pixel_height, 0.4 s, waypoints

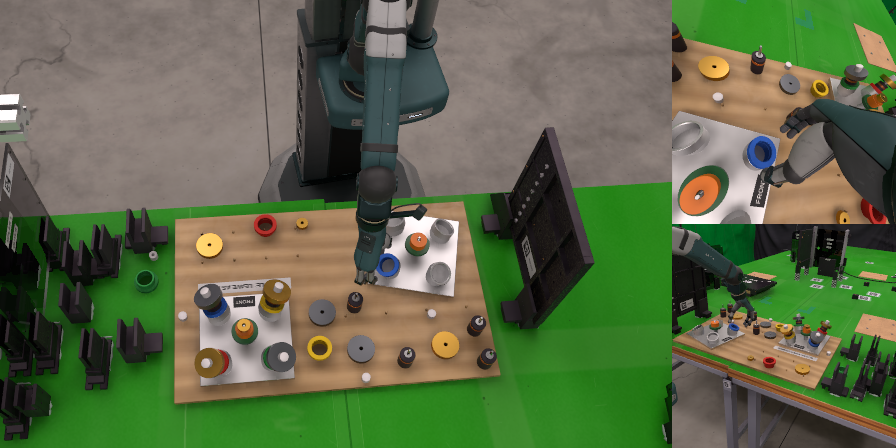R 167 1360 654, 31 92 24, -42 36 -83, 63, tips 15 8 124, 21 86 125, 4 86 126. Base. Camera 1448, 5 88 48, 100 -6 0

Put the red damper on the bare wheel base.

R311231096481495520500t500500500i500500501m500500500
